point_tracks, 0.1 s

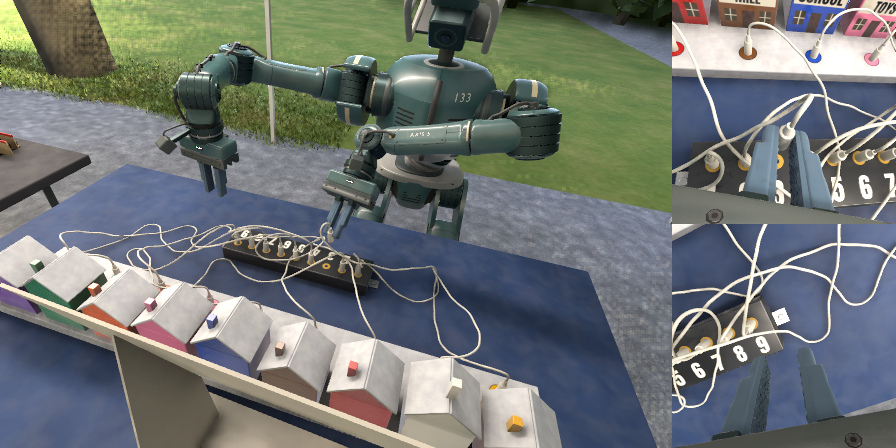R -263 -79 763, -7 77 63, -89 -33 31, 24. L -7 15 733, -40 91 -8, -87 -35 36, 11. Base. Camera 597, 7 -79 -62
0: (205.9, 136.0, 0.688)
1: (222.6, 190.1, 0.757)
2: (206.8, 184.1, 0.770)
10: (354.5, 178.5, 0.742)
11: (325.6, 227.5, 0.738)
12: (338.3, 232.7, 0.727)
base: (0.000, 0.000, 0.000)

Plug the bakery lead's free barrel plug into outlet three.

0: (206.2, 136.0, 0.688)
1: (222.8, 190.1, 0.757)
2: (207.1, 184.1, 0.770)
10: (349.9, 192.2, 0.776)
11: (324.8, 240.1, 0.759)
12: (333.0, 243.3, 0.753)
